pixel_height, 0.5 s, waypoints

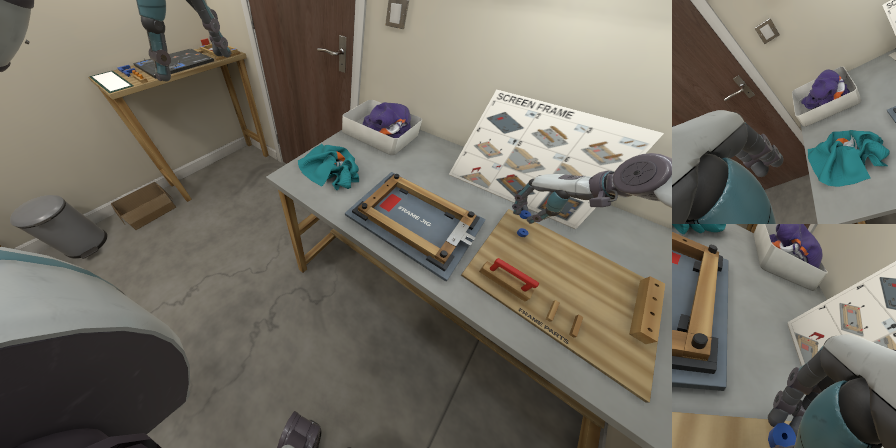R 570 530 462, 1 100 0, -32 1 95, 17, tips 22 38 153, 34 76 155, 9 75 154. L -270 155 527, 0 100 0, -46 0 -89, 119, tips 21 13 152, 30 -130 154, 6 -130 154. Base. Camera 601, 0 78 62, 100 0 0

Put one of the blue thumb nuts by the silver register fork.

R513212080499420500485t501512497i499492498m500495498 L193056445 B500500500
